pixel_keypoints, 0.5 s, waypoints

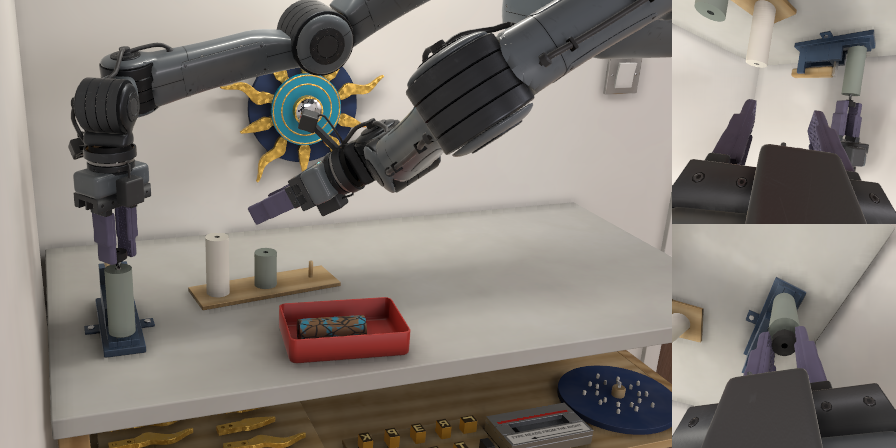R -309 37 1170, -3 93 35, -57 28 -77, 25. L -99 -27 1234, -81 36 46, -36 31 -88, 58. Base. Camera 609, 3 -94 -35

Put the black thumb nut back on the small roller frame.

R276424502289539497275549507 L498426500
